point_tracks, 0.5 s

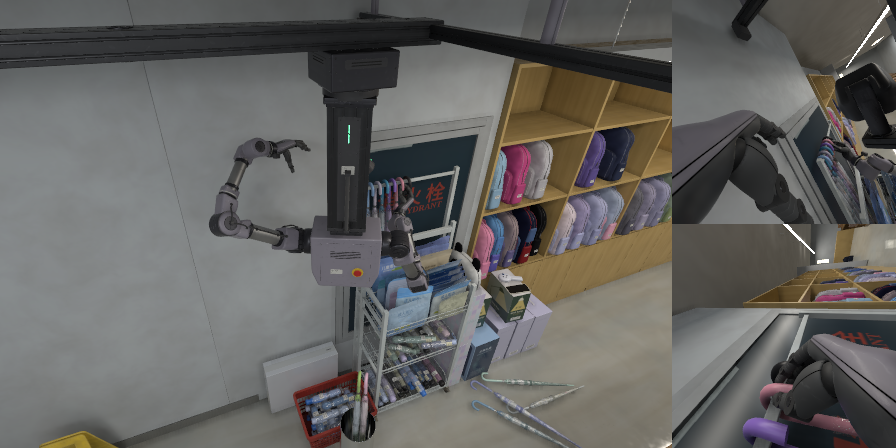R 364 -201 2054, -28 -93 25, 93 -20 31, 9, tips 14 37 124, 22 61 125, 5 60 125, -11 54 122, -30 56 110. L -157 -278 1620, 49 51 71, -50 83 -26, 96, tips 15 12 123, 26 -105 124, 5 -106 125, -16 -106 122, -40 -102 103. Base. Camera 2579, 1 -84 -55
0: (408.8, 206.4, 2.025)
1: (399.2, 186.6, 2.050)
2: (403.9, 185.8, 2.059)
3: (0.014, 0.037, 0.124)
4: (0.022, 0.061, 0.125)
5: (0.005, 0.060, 0.125)
6: (-0.011, 0.054, 0.122)
7: (-0.030, 0.056, 0.110)
10: (282.3, 139.8, 1.535)
11: (291.5, 169.2, 1.605)
12: (305.6, 148.1, 1.635)
13: (0.015, 0.012, 0.123)
14: (0.026, -0.105, 0.124)
15: (0.005, -0.106, 0.125)
16: (-0.016, -0.106, 0.122)
17: (-0.040, -0.102, 0.103)
base: (0.000, 0.000, 0.000)

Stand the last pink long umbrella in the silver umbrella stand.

0: (409.7, 199.2, 1.998)
1: (401.1, 179.0, 2.023)
2: (404.3, 178.4, 2.029)
3: (0.020, 0.068, 0.109)
4: (0.020, 0.042, 0.117)
5: (0.005, 0.050, 0.120)
6: (-0.012, 0.055, 0.122)
7: (-0.030, 0.055, 0.110)
